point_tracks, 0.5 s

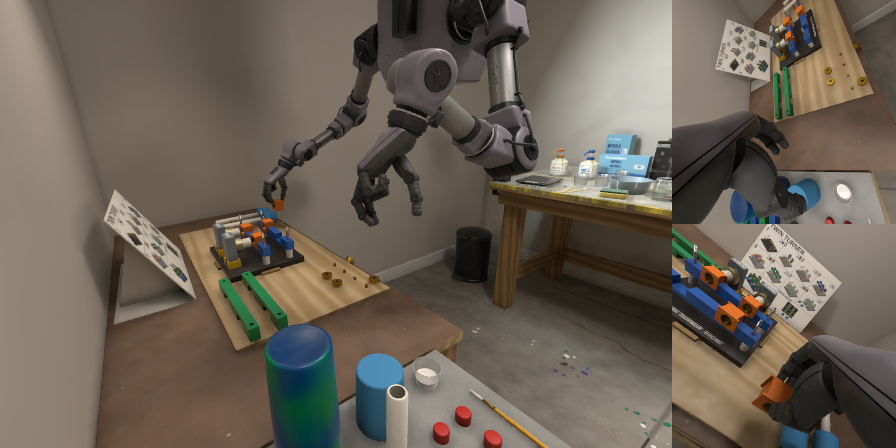R -246 -99 1342, 6 94 33, -84 22 -49, 26, tips 14 26 124, 22 67 126, 5 67 125, -12 41 58, -27 39 53. L 99 -18 559, 21 98 -3, 85 -20 -49, 65, tips 15 -7 125, 24 -86 125, 5 -87 125, -11 -40 66, -27 -37 60. Base. Camera 466, -5 -95 -32
0: (272.4, 170.5, 1.303)
1: (281.0, 198.2, 1.353)
2: (270.6, 200.3, 1.331)
3: (0.014, 0.026, 0.124)
4: (0.022, 0.067, 0.126)
5: (0.005, 0.067, 0.125)
6: (-0.012, 0.041, 0.058)
7: (-0.027, 0.039, 0.053)
10: (377.1, 145.1, 0.562)
11: (415.9, 207.0, 0.538)
12: (370.0, 217.5, 0.580)
13: (0.015, -0.007, 0.125)
14: (0.024, -0.086, 0.125)
15: (0.005, -0.087, 0.125)
16: (-0.011, -0.040, 0.066)
17: (-0.027, -0.037, 0.060)
base: (0.000, 0.000, 0.000)

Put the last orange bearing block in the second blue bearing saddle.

0: (266.2, 161.7, 1.284)
1: (273.2, 190.6, 1.331)
2: (266.1, 191.8, 1.315)
3: (0.017, 0.046, 0.118)
4: (0.021, 0.053, 0.122)
5: (0.005, 0.058, 0.122)
6: (-0.012, 0.042, 0.056)
7: (-0.027, 0.040, 0.051)
10: (377.1, 145.2, 0.562)
11: (416.0, 207.0, 0.538)
12: (370.0, 217.6, 0.579)
13: (0.015, -0.007, 0.124)
14: (0.024, -0.086, 0.126)
15: (0.005, -0.088, 0.125)
16: (-0.011, -0.040, 0.065)
